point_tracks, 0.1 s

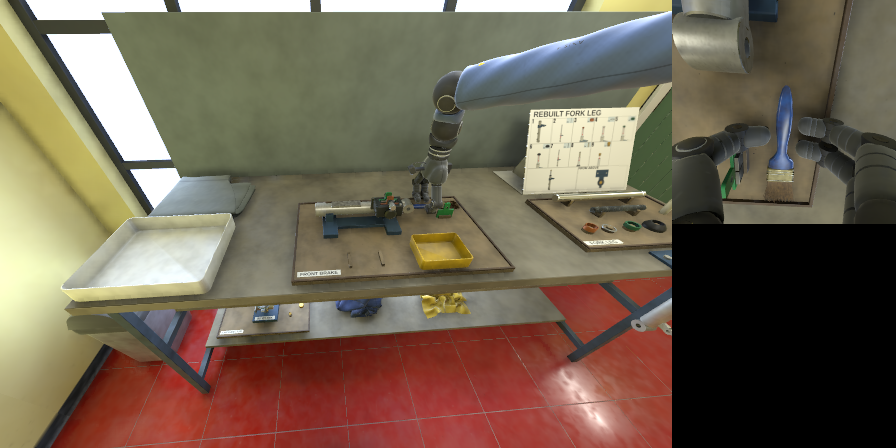R 305 -64 806, 1 77 64, -8 -64 77, 30, tips 0 -28 159, 15 25 160, -15 25 160. Base. Camera 485, 0 -77 -64
0: (432.1, 172.8, 0.729)
1: (426.0, 208.6, 0.787)
2: (420.7, 200.2, 0.825)
3: (0.000, -0.028, 0.159)
4: (0.015, 0.025, 0.160)
5: (-0.015, 0.025, 0.160)
base: (0.000, 0.000, 0.000)

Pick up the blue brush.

0: (432.1, 173.5, 0.730)
1: (426.0, 209.2, 0.788)
2: (420.7, 200.7, 0.827)
3: (0.000, -0.027, 0.159)
4: (0.015, 0.026, 0.160)
5: (-0.015, 0.026, 0.160)
